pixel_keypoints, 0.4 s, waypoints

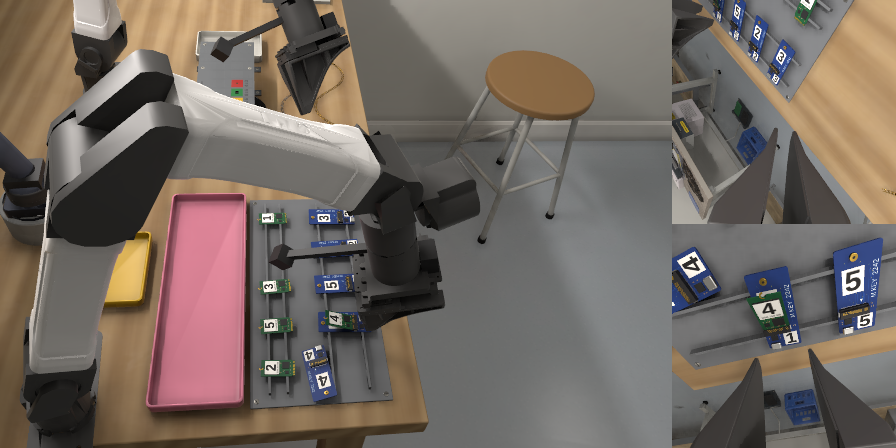R 42 112 734, 18 64 75, -4 -76 65, 41. L -49 -177 856, 36 91 23, -32 -11 94, 12. Camera 1466, 8 -65 -76

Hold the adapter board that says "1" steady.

R517545500533660498530596502 L424304459474410413479395411
